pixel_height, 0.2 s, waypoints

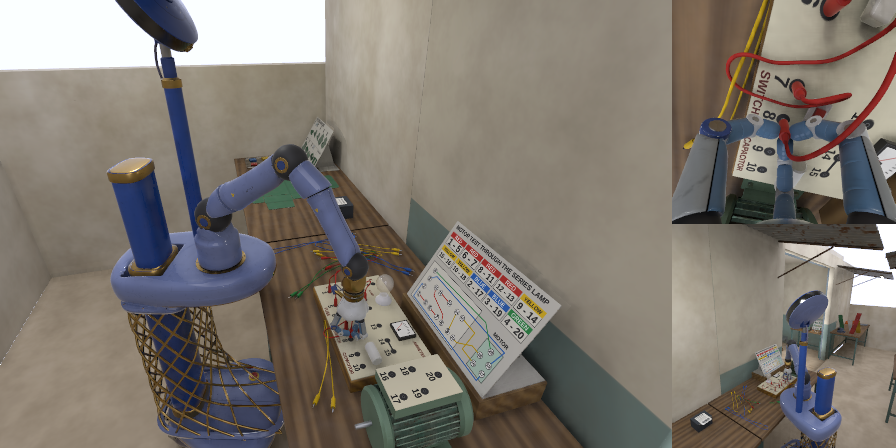R 53 840 840, -1 100 0, 99 1 11, 7, tips 0 -13 131, 10 9 131, -7 5 130. Base. Camera 909, 0 48 88, 100 -1 0

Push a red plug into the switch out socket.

R351332075501500500506t500496500i502501500m496501500 B500500500
